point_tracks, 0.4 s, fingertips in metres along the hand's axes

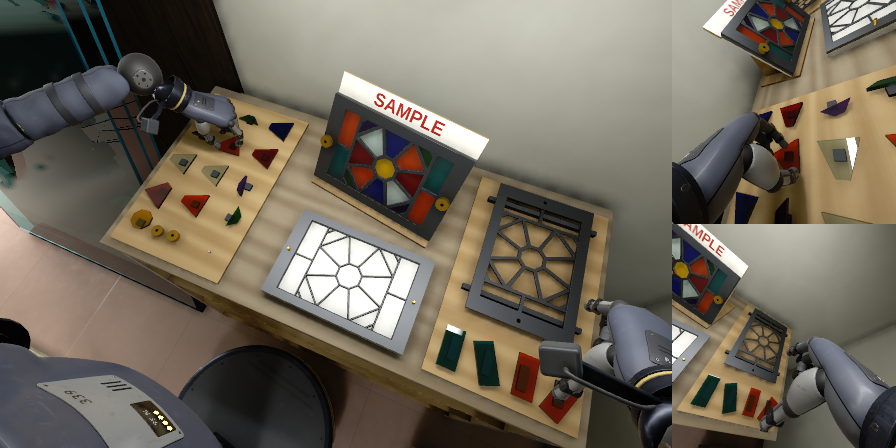R 289 147 429, 3 42 91, 54 -77 34, 72, tips 15 -12 123, 15 106 124, 6 44 74, -10 40 66, -21 39 60. L -250 -188 835, 3 42 91, -100 8 0, 20, tips 15 -21 124, 16 -68 125, 6 -44 65, -9 -40 58, -21 -40 53. Base. Camera 708, -3 -42 -91
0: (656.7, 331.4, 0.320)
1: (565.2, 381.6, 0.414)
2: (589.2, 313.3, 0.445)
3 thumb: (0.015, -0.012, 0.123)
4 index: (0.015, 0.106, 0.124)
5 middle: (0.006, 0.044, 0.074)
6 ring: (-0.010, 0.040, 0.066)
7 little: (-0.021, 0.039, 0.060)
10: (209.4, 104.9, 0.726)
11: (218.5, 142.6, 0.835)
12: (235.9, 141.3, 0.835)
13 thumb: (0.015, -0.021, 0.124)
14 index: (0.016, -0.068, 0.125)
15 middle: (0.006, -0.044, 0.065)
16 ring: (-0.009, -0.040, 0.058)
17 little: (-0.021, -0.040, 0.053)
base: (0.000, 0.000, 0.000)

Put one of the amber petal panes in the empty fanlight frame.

0: (656.7, 331.5, 0.320)
1: (565.3, 381.7, 0.414)
2: (589.3, 313.5, 0.445)
4 index: (0.016, 0.106, 0.124)
6 ring: (-0.010, 0.041, 0.066)
10: (206.1, 98.3, 0.710)
11: (219.2, 137.4, 0.819)
12: (230.4, 136.5, 0.819)
13 thumb: (0.016, -0.032, 0.122)
14 index: (0.017, -0.057, 0.122)
15 middle: (0.006, -0.045, 0.063)
16 ring: (-0.010, -0.041, 0.057)
17 little: (-0.021, -0.041, 0.051)
